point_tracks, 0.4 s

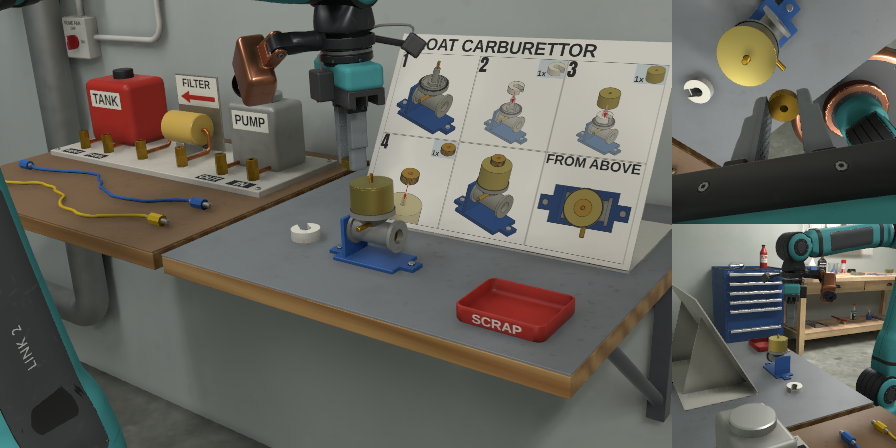R 20 -84 1024, 6 94 34, 37 30 -88, 24. Camera 1231, -6 -94 -34
0: (346.0, 59.8, 0.983)
1: (344.6, 152.1, 1.043)
2: (358.4, 160.2, 1.004)

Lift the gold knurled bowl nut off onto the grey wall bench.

0: (329.6, 130.9, 0.970)
1: (328.6, 221.3, 1.028)
2: (343.6, 230.4, 0.993)
